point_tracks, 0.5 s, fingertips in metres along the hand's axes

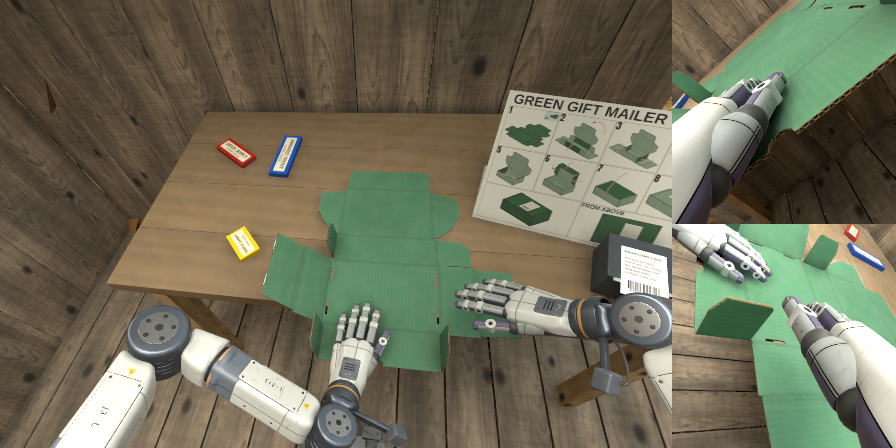R 311 203 643, -4 61 79, -80 -49 34, 29, tips 55 104 75, 27 143 97, 4 153 102, -18 145 98, -40 123 85. L 64 284 762, 19 25 95, -19 96 -21, 30, tips 56 -104 75, 27 -143 97, 4 -154 102, -18 -145 98, -40 -123 85. Base. Camera 1533, -10 -60 -80
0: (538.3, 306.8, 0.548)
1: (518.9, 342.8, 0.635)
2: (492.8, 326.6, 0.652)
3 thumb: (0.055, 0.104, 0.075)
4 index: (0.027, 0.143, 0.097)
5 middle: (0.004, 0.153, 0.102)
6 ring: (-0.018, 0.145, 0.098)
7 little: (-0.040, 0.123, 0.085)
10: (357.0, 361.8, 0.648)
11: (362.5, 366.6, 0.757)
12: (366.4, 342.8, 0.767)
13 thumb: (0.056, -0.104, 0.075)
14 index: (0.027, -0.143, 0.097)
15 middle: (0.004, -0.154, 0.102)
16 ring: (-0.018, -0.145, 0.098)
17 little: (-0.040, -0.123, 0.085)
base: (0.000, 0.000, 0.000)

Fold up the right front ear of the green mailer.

0: (552.6, 252.8, 0.622)
1: (533.3, 296.8, 0.701)
2: (509.3, 282.4, 0.720)
5 middle: (0.005, 0.154, 0.102)
6 ring: (-0.018, 0.144, 0.098)
7 little: (-0.040, 0.122, 0.085)
10: (358.4, 359.9, 0.662)
11: (363.0, 366.2, 0.769)
12: (366.1, 349.7, 0.779)
14 index: (0.027, -0.137, 0.104)
15 middle: (0.010, -0.137, 0.117)
16 ring: (-0.018, -0.137, 0.105)
